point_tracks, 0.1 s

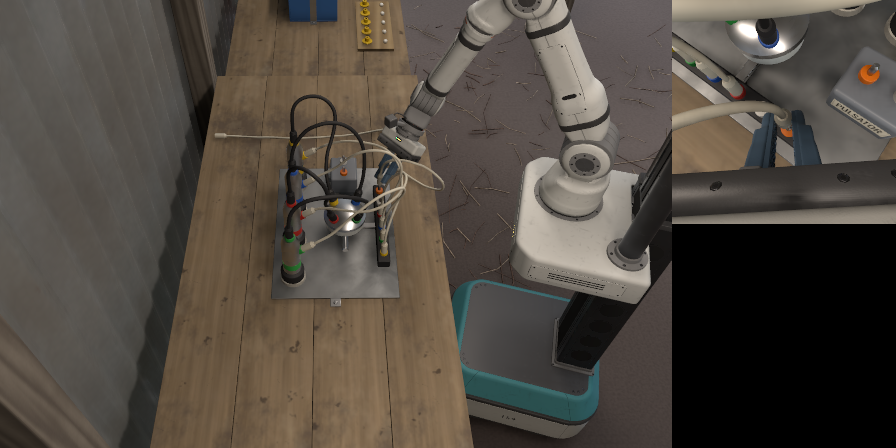R 118 -121 1546, -46 82 34, -66 -58 48, 14. Base. Camera 2057, 0 -63 -77
0: (405.3, 134.6, 1.505)
1: (386.2, 179.1, 1.538)
2: (377.0, 171.9, 1.554)
base: (0.000, 0.000, 0.000)

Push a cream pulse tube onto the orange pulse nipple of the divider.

0: (405.1, 134.2, 1.508)
1: (384.3, 177.2, 1.544)
2: (378.9, 173.0, 1.554)
